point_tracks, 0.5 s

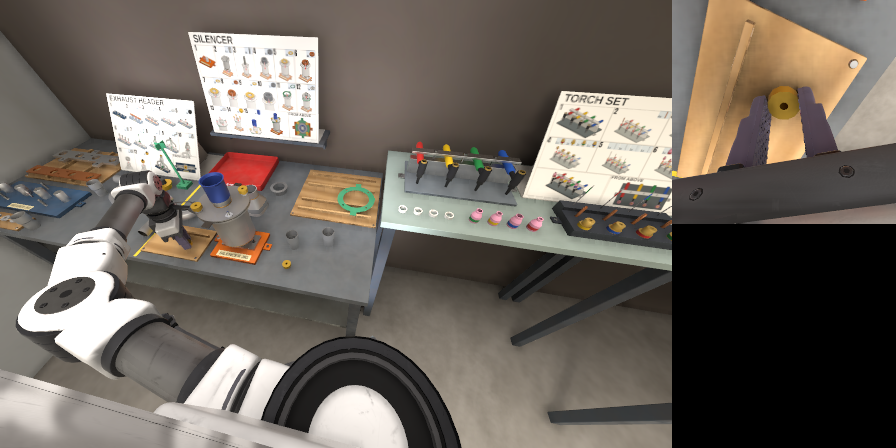R -472 56 725, 0 67 75, 42 68 -60, 25. Base. Head 11 49. Camera 610, 0 -66 -75
0: (164.3, 214.2, 0.635)
1: (185.0, 235.6, 0.738)
2: (185.4, 245.9, 0.711)
base: (0.000, 0.000, 0.000)
head: (0.199, 0.848)

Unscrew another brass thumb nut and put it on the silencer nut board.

0: (164.4, 214.2, 0.635)
1: (185.0, 234.2, 0.742)
2: (185.5, 247.5, 0.707)
head: (0.198, 0.848)
